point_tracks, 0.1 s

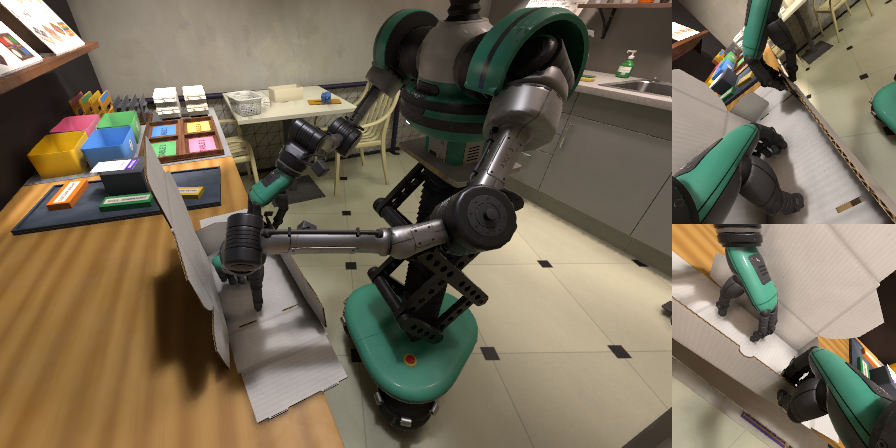R -146 10 717, -1 81 59, -88 27 -39, 2, tips 13 43 121, 19 61 124, 4 59 123, -13 59 122, -28 61 109. L -166 129 614, -2 83 56, 48 50 -72, 67, tips 14 -4 124, 22 -87 126, 5 -86 125, -13 -88 122, -27 -90 109. Base. Camera 1291, 0 -82 -57
0: (264.9, 180.9, 0.647)
1: (276.0, 226.0, 0.721)
2: (266.8, 228.7, 0.713)
3: (0.013, 0.043, 0.121)
4: (0.019, 0.061, 0.124)
5: (0.004, 0.059, 0.123)
6: (-0.013, 0.059, 0.122)
7: (-0.028, 0.061, 0.109)
10: (241.8, 240.1, 0.547)
11: (257.4, 303.7, 0.583)
12: (244.7, 274.7, 0.646)
13: (0.014, -0.004, 0.124)
14: (0.022, -0.087, 0.126)
15: (0.005, -0.086, 0.125)
16: (-0.013, -0.088, 0.122)
17: (-0.027, -0.090, 0.109)
base: (0.000, 0.000, 0.000)

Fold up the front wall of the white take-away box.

0: (265.1, 183.8, 0.643)
1: (276.1, 229.0, 0.717)
2: (267.8, 231.5, 0.709)
3: (0.018, 0.054, 0.117)
4: (0.020, 0.050, 0.121)
5: (0.004, 0.056, 0.122)
10: (243.6, 249.6, 0.556)
11: (259.1, 308.6, 0.598)
12: (248.3, 284.8, 0.650)
13: (0.019, -0.016, 0.124)
14: (0.021, -0.086, 0.125)
15: (0.004, -0.087, 0.127)
16: (-0.013, -0.088, 0.121)
17: (-0.027, -0.091, 0.109)
